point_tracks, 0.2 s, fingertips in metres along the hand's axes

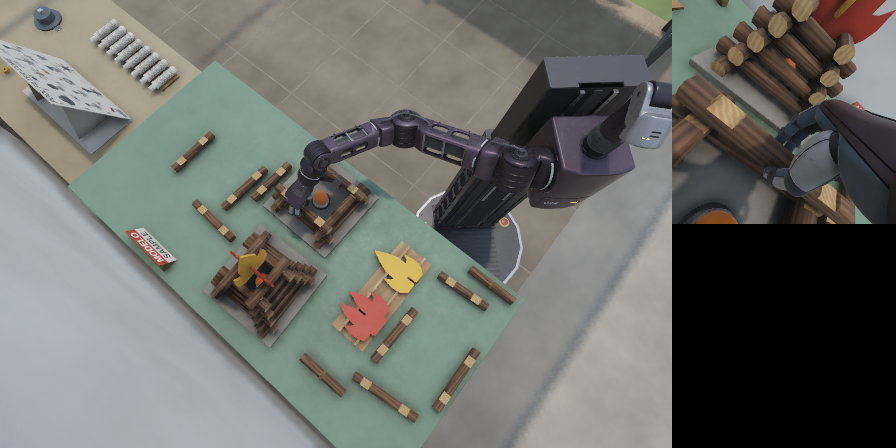R -100 -48 1203, 1 32 95, -65 72 -23, 21, tips 14 23 104, 20 57 105, 6 57 105, -9 36 47, -18 35 42. Base. Camera 1225, 0 -31 -95
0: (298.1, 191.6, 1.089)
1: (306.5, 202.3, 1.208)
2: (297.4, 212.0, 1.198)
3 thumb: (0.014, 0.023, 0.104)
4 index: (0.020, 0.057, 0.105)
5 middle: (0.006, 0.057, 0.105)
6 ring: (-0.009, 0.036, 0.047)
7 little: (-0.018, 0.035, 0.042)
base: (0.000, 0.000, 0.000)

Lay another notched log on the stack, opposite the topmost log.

0: (299.4, 192.2, 1.094)
1: (305.6, 204.9, 1.211)
2: (299.9, 211.0, 1.205)
3 thumb: (0.016, 0.043, 0.098)
4 index: (0.019, 0.047, 0.102)
5 middle: (0.005, 0.048, 0.101)
6 ring: (-0.009, 0.036, 0.046)
